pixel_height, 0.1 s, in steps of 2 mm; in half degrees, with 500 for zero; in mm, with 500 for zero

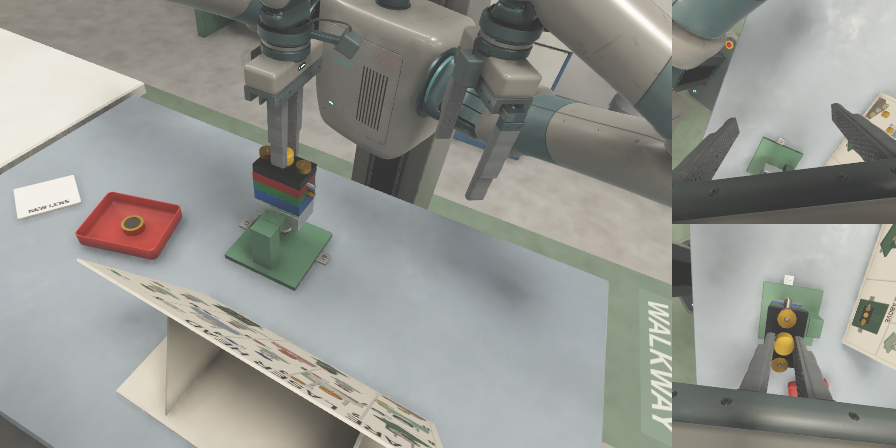R -41 426 543, 0 100 0, -44 0 -90, 25. L 216 378 497, 0 100 0, 15 0 -99, 128. Camera 1495, 7 73 68, 100 -9 0

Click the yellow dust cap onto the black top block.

R284153533500500500475 L458158559
